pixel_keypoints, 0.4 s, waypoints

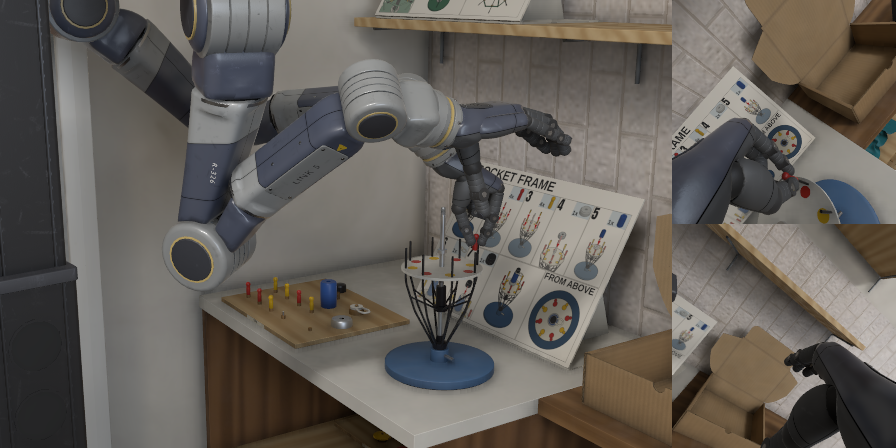R 217 -57 1146, 50 73 47, 72 -65 24, 96, tips 15 -12 123, 21 106 124, 4 106 125, -13 107 122, -28 104 102. L 215 20 1449, 0 97 24, -97 6 -24, 0, tips 17 -37 124, 18 -54 126, 6 -45 63, -10 -43 56, -22 -42 51. Base. Camera 597, 0 -97 -24

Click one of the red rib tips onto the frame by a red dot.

R634311500645474500709382500 L641411501631527500646526501t503487496i501513495m500500500r500500500l500500500 B500500500
